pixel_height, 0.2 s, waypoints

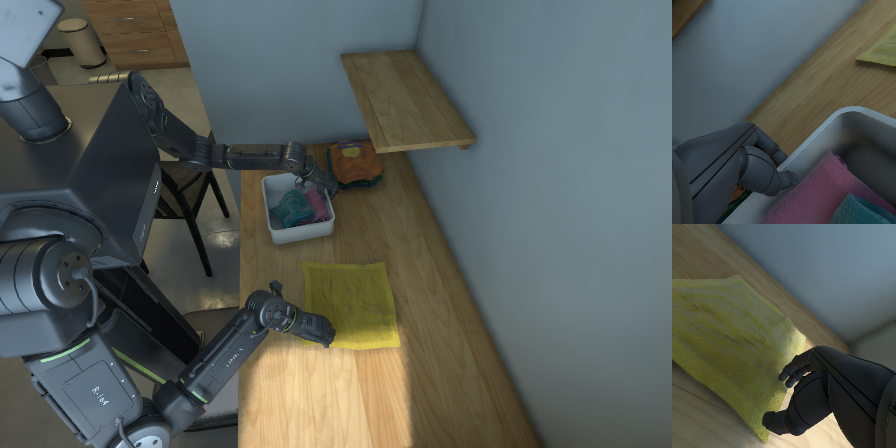R -40 826 302, 0 100 0, 100 0 1, 40, tips 13 13 105, 18 66 105, 3 65 105, -11 66 102, -23 68 92. L -15 800 744, 0 100 -1, -99 0 -17, 0, tips 12 -32 105, 16 -44 106, 4 -44 105, -10 -43 103, -23 -42 92. Base. Camera 864, 1 78 62, 100 -2 0

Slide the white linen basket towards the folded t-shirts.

R314332038500500500501t500500500i499499500m500501499r500500500l500500500 L327198064500500500506t500503500i500496500m500497500r500495500l500497500 B500500500
